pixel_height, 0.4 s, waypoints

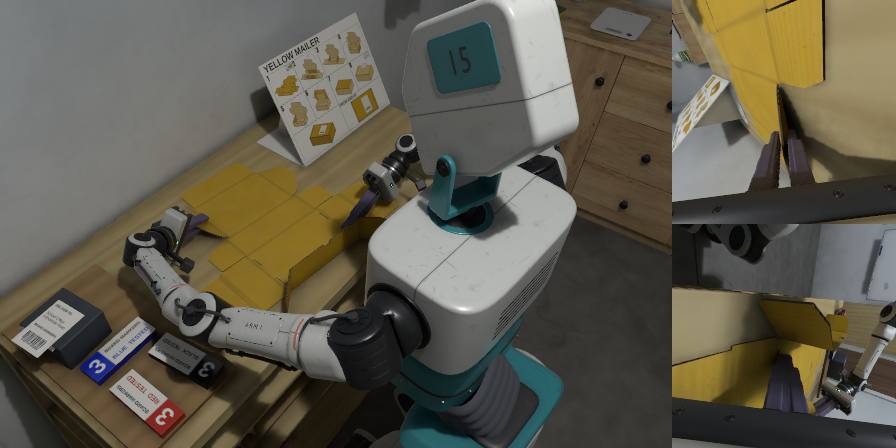R 32 1009 1007, -61 49 -62, -33 -87 -36, 0. L -332 1001 1018, 28 48 83, -40 84 -36, 12. Base. Camera 1025, 0 70 71, 100 0 0

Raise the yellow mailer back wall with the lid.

R347230006500499498500 L201207089537520526499 B500500500
